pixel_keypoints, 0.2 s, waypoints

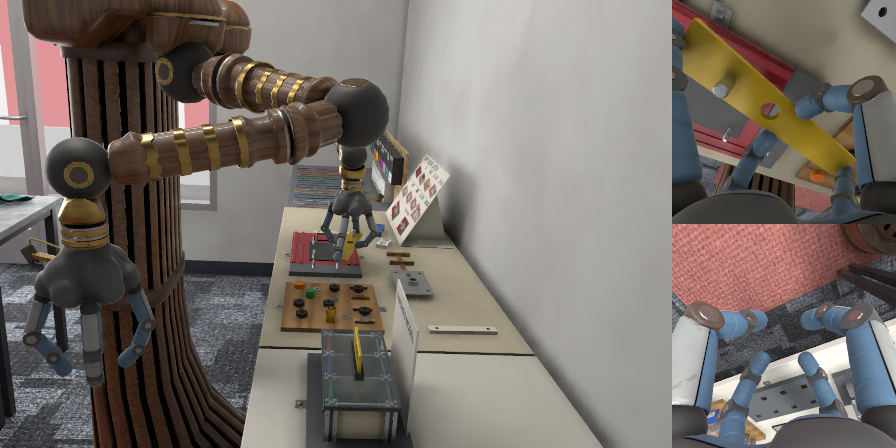R -350 198 821, -5 96 29, 93 -6 37, 60, tips 0 -40 179, 40 0 179, 0 40 179, -40 0 179. L 36 68 1731, -5 96 29, 97 12 -22, 37, tips 0 30 163, 129 0 170, -1 -26 163, -132 0 169. Base. Camera 644, 5 -96 -29

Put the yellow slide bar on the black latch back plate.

R254587500232707501287696499t500500500i500500501m500500501r500500501 L503468516508524519494523514t500477481i493500504m500535468r504500503 B500500500
